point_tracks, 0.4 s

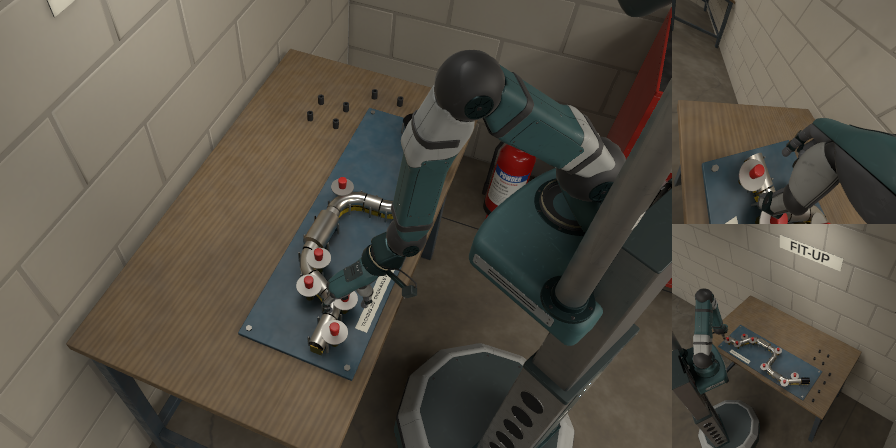R 23 173 1293, 0 60 80, -99 13 -10, 40, tips 15 9 124, 15 84 125, 6 43 74. Base. Camera 2162, 0 -60 -80
0: (346.6, 274.9, 1.197)
1: (359.6, 302.9, 1.296)
2: (331.8, 307.1, 1.290)
3: (0.015, 0.009, 0.124)
4: (0.015, 0.084, 0.125)
5: (0.006, 0.043, 0.074)
base: (0.000, 0.000, 0.000)

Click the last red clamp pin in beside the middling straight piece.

0: (352.7, 263.5, 1.169)
1: (365.7, 293.1, 1.268)
2: (337.3, 297.4, 1.262)
3: (0.015, 0.010, 0.124)
5: (0.006, 0.044, 0.074)
